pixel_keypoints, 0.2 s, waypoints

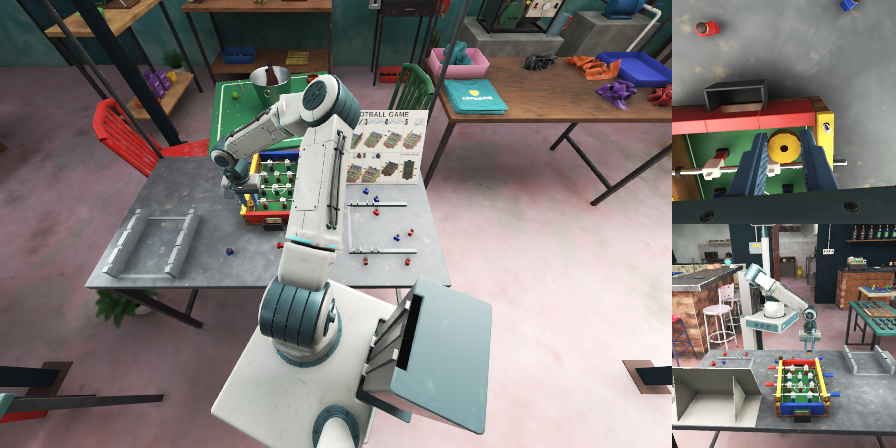R -301 -74 865, 0 56 83, -100 4 -3, 26. Base. Head -67 56. Camera 813, 0 -56 -83

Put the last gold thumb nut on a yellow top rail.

R392431512410465513400469508 B500500500 E500500
